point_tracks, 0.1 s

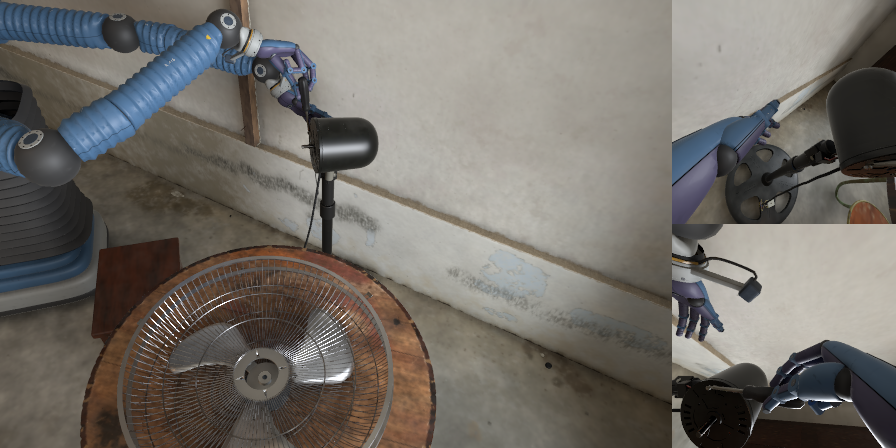R -90 -346 1215, 49 82 30, 77 -57 29, 17, tips 15 26 145, 23 56 142, 7 61 142, -9 36 58. L -95 -259 1407, 13 97 -23, -78 -4 -63, 5, tips 62 -120 84, 26 -137 132, -5 -143 138, -21 -132 135. Camera 1616, 5 -68 -73
0: (275.5, 46.2, 1.179)
1: (294.6, 92.8, 1.210)
2: (305.8, 85.8, 1.220)
3: (0.015, 0.026, 0.145)
4: (0.023, 0.056, 0.142)
5: (0.007, 0.061, 0.142)
6: (-0.009, 0.036, 0.058)
10: (298.9, 100.0, 1.434)
11: (299.8, 135.7, 1.399)
12: (306.6, 137.1, 1.415)
13: (0.062, -0.120, 0.084)
14: (0.026, -0.137, 0.132)
15: (-0.005, -0.143, 0.138)
16: (-0.021, -0.132, 0.135)

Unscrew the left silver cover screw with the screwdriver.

0: (279.8, 45.9, 1.180)
1: (299.5, 91.8, 1.214)
2: (306.2, 88.0, 1.221)
3: (0.019, 0.053, 0.143)
4: (0.021, 0.048, 0.140)
5: (0.006, 0.044, 0.134)
10: (298.9, 100.2, 1.434)
11: (299.9, 135.9, 1.399)
12: (306.7, 137.3, 1.415)
13: (0.062, -0.121, 0.084)
16: (-0.021, -0.133, 0.135)
